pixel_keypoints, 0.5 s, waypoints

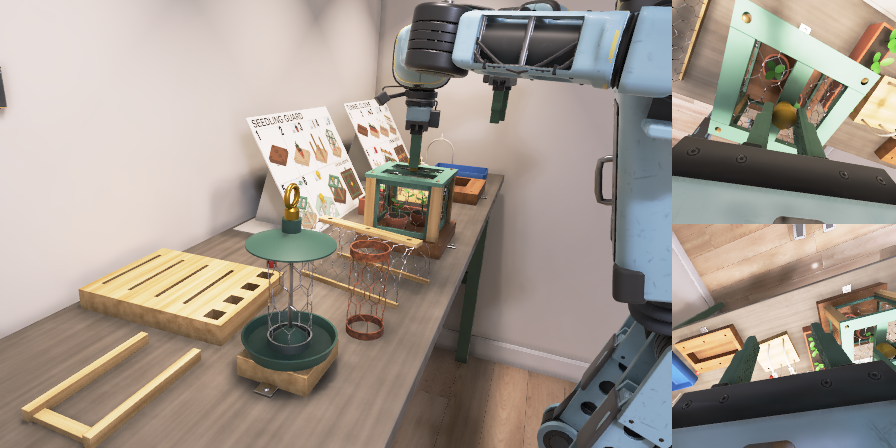R 391 -258 1150, -5 94 32, -46 27 -84, 66. L 176 -142 1071, -4 95 32, 22 -31 93, 28. Base. Camera 1225, 4 -95 -32

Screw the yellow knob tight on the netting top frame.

R668261501663337501656341500 L582324501585405486568406516 B500500500
